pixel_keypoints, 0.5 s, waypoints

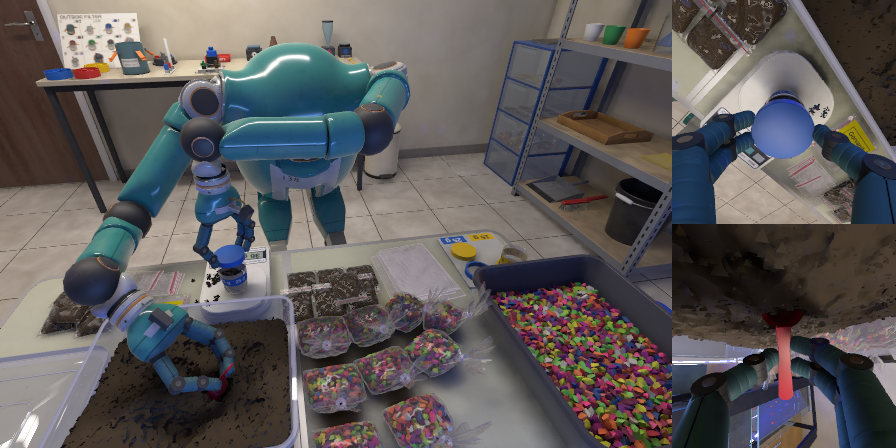R -181 232 540, 78 63 6, 37 -53 76, 8, tips 0 -13 144, 12 13 147, -12 13 146. L -216 56 707, 0 83 56, -57 46 -68, 53, tips 0 35 146, 12 -35 147, -12 -35 147. Base. Camera 576, -1 -83 -56

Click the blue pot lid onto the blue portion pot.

R310640494364724525373707512t500522488i500482492m500479490 L381463500381552507403530493t500486497i500510498m500511498 B500500500
